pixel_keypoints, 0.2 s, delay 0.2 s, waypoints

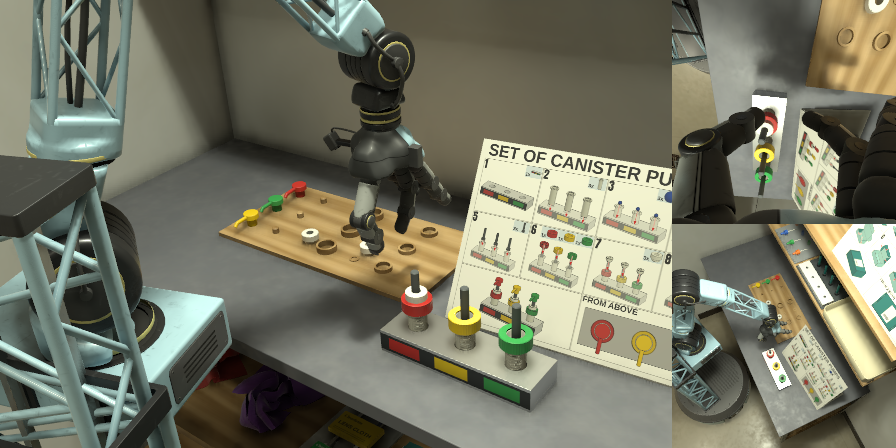R 82 9 1246, 10 88 47, 60 -43 68, 46, tips 0 -36 176, 30 120 161, 0 33 178, -30 120 161. Camera 1637, -10 -87 -48

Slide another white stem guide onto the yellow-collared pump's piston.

R532406580528515579547491575t500500500i500505496m500500500r500505495
